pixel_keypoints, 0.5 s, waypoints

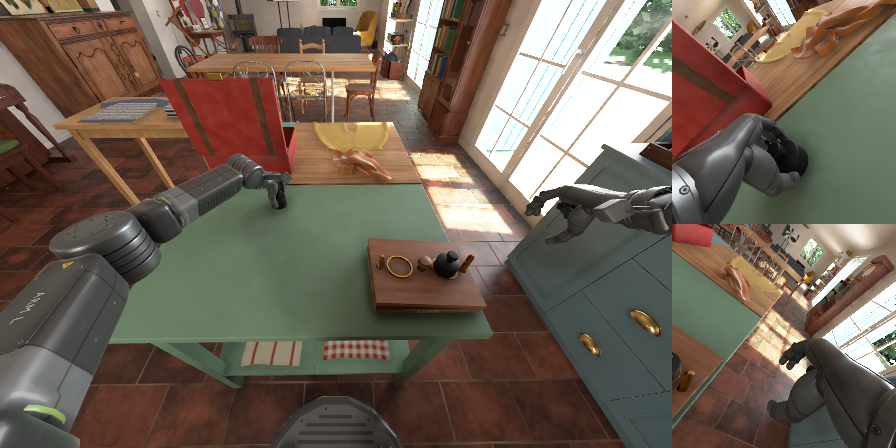R 444 2 481, -1 54 84, -1 -84 54, 57, tips 15 11 124, 24 82 125, 7 82 125, -10 40 66, -21 39 60. L -202 -89 782, 1 63 78, -13 77 -62, 47, tips 15 -17 124, 21 -79 125, 3 -79 125, -12 -72 122, -28 -74 110. Base. Head 0 40. Camera 527, 0 -70 -71

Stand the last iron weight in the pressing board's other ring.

R761443498715525495696476502t500501500i500500500m500500500r500500500l500500500 L438389378444448399450432390t502467491i499520496m501513497r500500500l500500500 B500500500
